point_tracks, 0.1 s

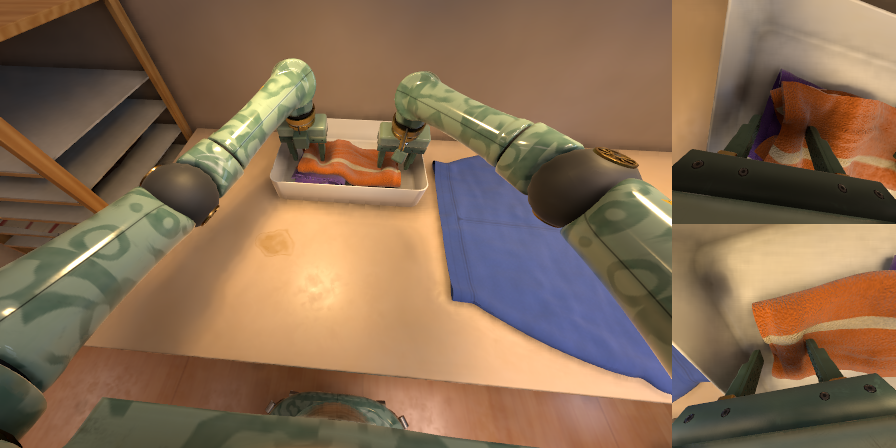R 154 -163 636, 0 37 93, -100 -8 3, 60. L -73 -186 641, 4 39 92, 100 3 -6, 63. Base. Head 5 55. Camera 462, 0 -57 -82
0: (404.6, 129.6, 0.524)
1: (407.2, 163.6, 0.634)
2: (377.3, 161.4, 0.637)
10: (300.1, 119.3, 0.531)
11: (323.1, 154.8, 0.639)
12: (292.8, 154.2, 0.643)
base: (0.000, 0.000, 0.000)
head: (0.089, 0.961)

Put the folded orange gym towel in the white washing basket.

0: (405.1, 129.6, 0.524)
1: (408.0, 163.6, 0.634)
2: (378.0, 161.5, 0.637)
10: (299.2, 119.4, 0.531)
11: (322.0, 154.9, 0.639)
12: (291.8, 154.2, 0.644)
